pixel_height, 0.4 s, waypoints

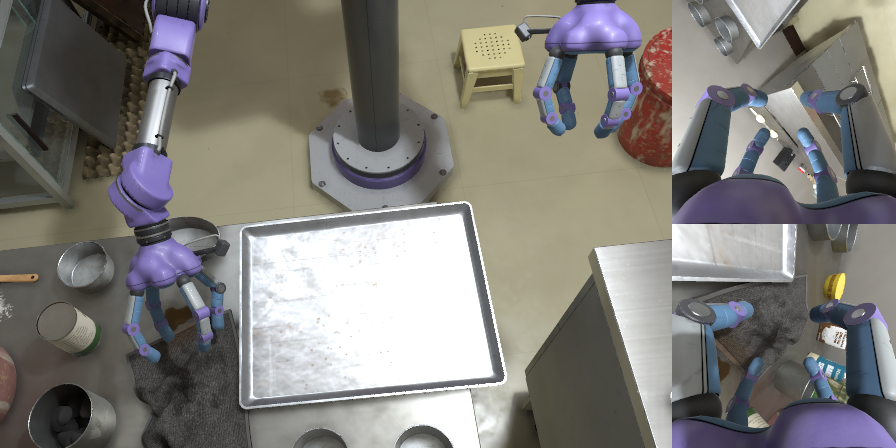R -371 1001 323, 16 64 -75, -65 -50 -57, 110, tips 0 -69 179, 61 0 179, 0 61 179, -62 0 179. L 320 810 595, -4 71 -71, -24 68 69, 70, tips 0 44 179, 44 0 179, 0 -45 179, -45 0 179. Camera 1094, -9 88 47, 99 10 0

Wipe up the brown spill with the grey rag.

R166345089507495507476t500513499i485500498m500485498r515500498 L584122285500500500499t500500500i500500500m500500500r500500500
